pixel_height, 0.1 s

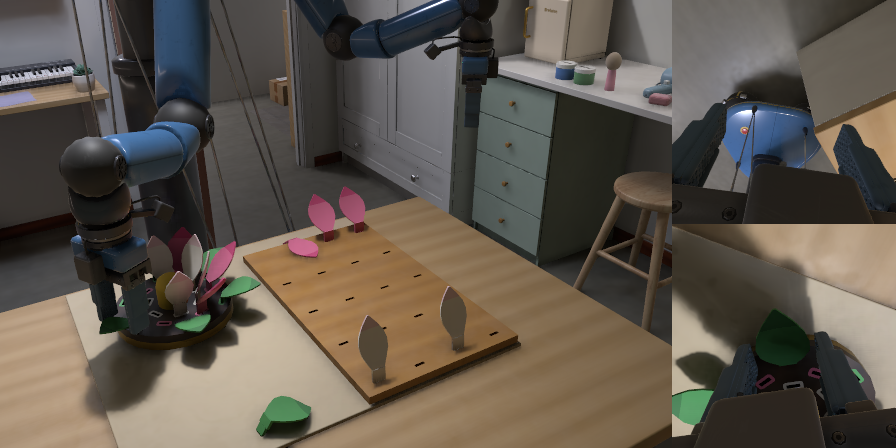R -315 519 758, -1 100 -1, -86 0 51, 51. L 270 421 1320, 0 100 0, -19 0 -98, 94. Base. Camera 581, -1 45 89, 100 3 0

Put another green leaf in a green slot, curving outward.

R122315061500500500504 B500500500
